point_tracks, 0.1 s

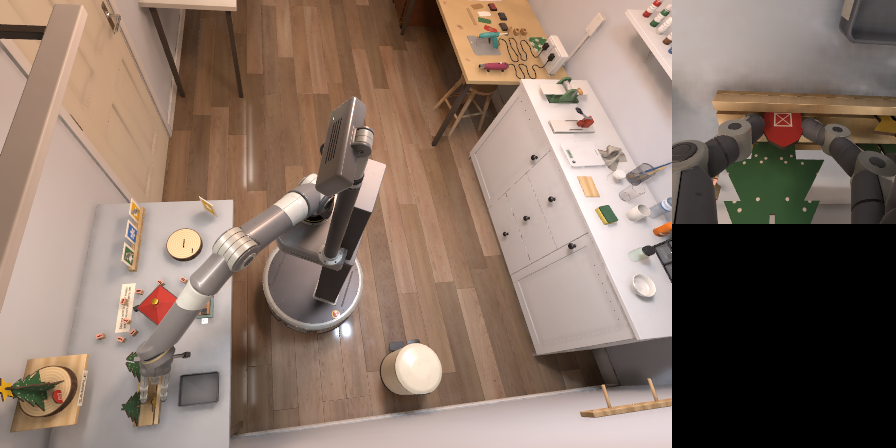R -642 505 1269, -39 47 79, 13 88 -46, 33, tips 0 -30 176, 30 112 167, 0 26 177, -30 112 167. Base. Camera 1477, 12 -44 -89
0: (155.7, 358.3, 1.174)
1: (156.8, 356.1, 1.281)
2: (155.3, 371.8, 1.256)
3: (0.000, -0.030, 0.176)
4: (0.030, 0.112, 0.167)
5: (0.000, 0.026, 0.177)
6: (-0.030, 0.112, 0.167)
base: (0.000, 0.000, 0.000)

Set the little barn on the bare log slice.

0: (155.7, 358.3, 1.174)
1: (156.6, 358.2, 1.277)
2: (155.5, 369.7, 1.260)
3: (0.000, -0.024, 0.174)
4: (0.030, 0.104, 0.172)
5: (0.000, 0.015, 0.174)
6: (-0.030, 0.104, 0.172)
